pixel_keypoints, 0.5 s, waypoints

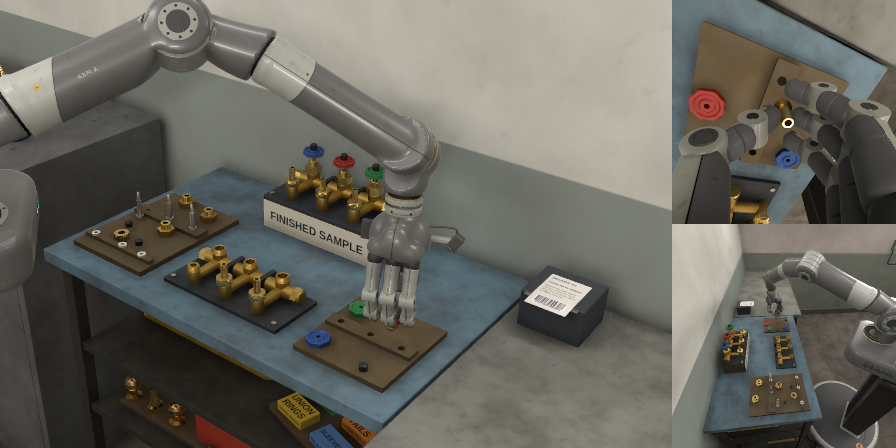R 96 144 1480, -6 94 34, -29 31 -90, 9, tips 0 -15 175, 30 9 176, 0 17 178, -30 10 176. Base. Camera 917, 2 -88 -48

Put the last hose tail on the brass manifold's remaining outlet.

R494471523495568518497574523t500505498i500500500m500492497r500500500 B500500499
